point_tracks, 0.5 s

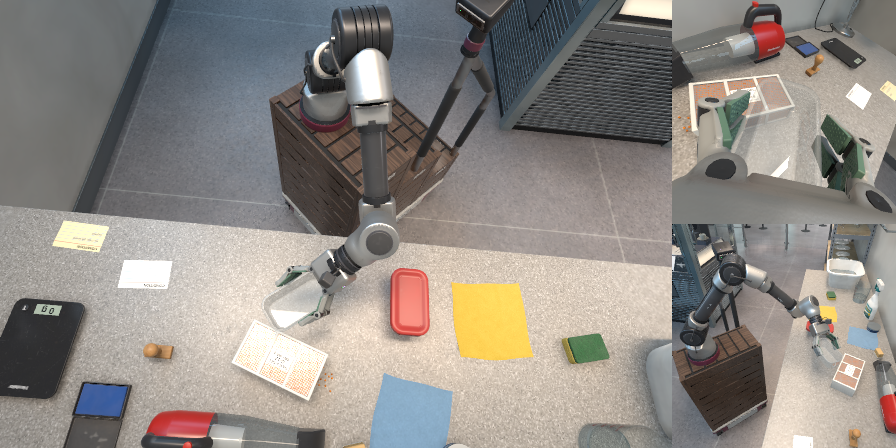R -90 174 813, -73 61 31, -54 -79 30, 90. Camera 971, 7 -39 -92
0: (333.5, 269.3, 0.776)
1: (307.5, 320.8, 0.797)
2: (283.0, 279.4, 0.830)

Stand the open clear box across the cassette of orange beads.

0: (306.4, 300.6, 0.751)
1: (299.6, 359.2, 0.769)
2: (260.2, 329.6, 0.787)
